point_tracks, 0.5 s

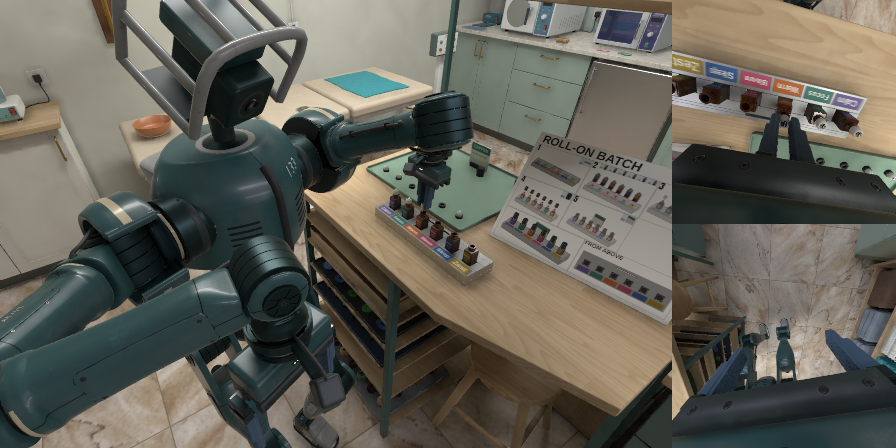R -53 216 474, 4 80 60, -64 48 -60, 110. L 235 -58 1020, 3 80 59, -53 -49 69, 14. Base. Camera 685, -4 -80 -60
0: (280.3, 337.1, 0.402)
1: (326.6, 360.9, 0.513)
2: (252.0, 440.9, 0.434)
10: (428.5, 160.7, 0.948)
11: (419.0, 198.4, 1.031)
12: (427.8, 204.3, 1.008)
base: (0.000, 0.000, 0.000)

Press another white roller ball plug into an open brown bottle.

0: (280.2, 337.2, 0.402)
1: (326.5, 361.0, 0.513)
2: (252.0, 440.9, 0.434)
10: (427.6, 165.6, 0.956)
11: (420.2, 203.7, 1.035)
12: (425.4, 207.2, 1.021)
